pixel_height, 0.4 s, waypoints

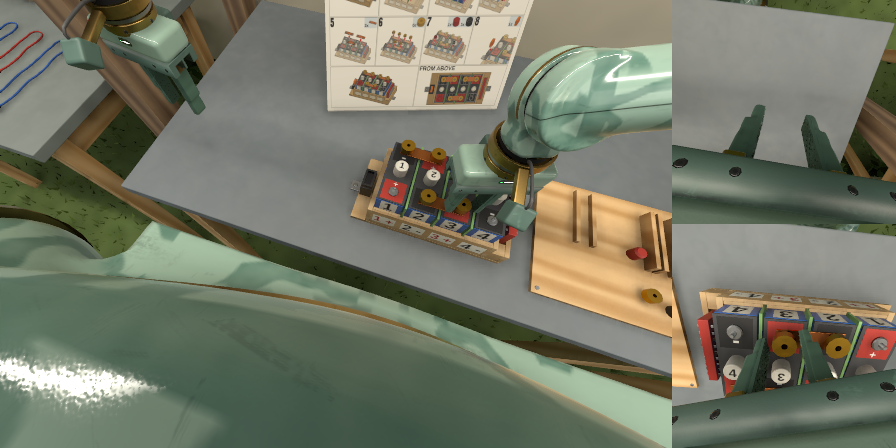R 208 385 194, 0 100 0, -100 0 2, 34. L -249 322 353, 0 100 0, -89 0 45, 42. Base. Head 19 68. Camera 497, 0 92 38, 100 0 0

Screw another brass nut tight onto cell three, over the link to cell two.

R463203112500397500500 L183098174 B500500500
